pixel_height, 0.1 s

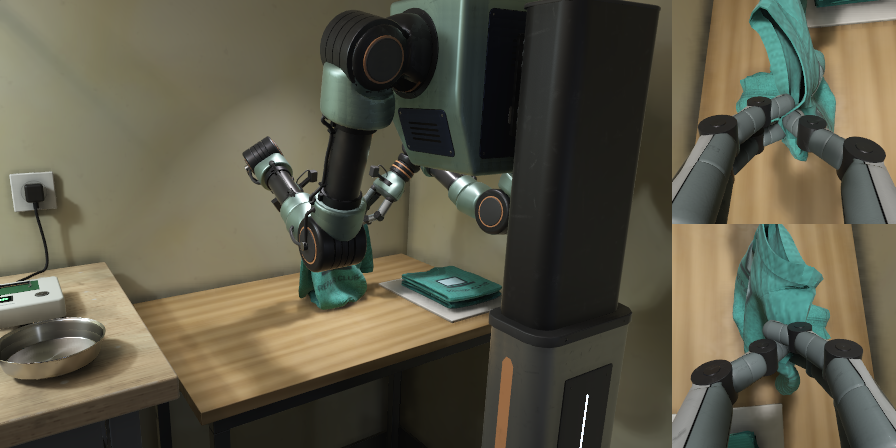R 68 321 1318, -62 77 -16, -50 -23 83, 0, tips 0 -1 144, 12 -7 143, -12 7 148. L -55 321 1245, 42 78 47, 51 22 -83, 0, tips 0 7 144, 12 0 146, -12 -4 145. Base. Camera 520, 0 24 97, 100 -1 0

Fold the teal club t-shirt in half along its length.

R367220208495499499500t500521486i500488492m500477487 L317227208498501495500t500474484i500522487m500520489 B500500500
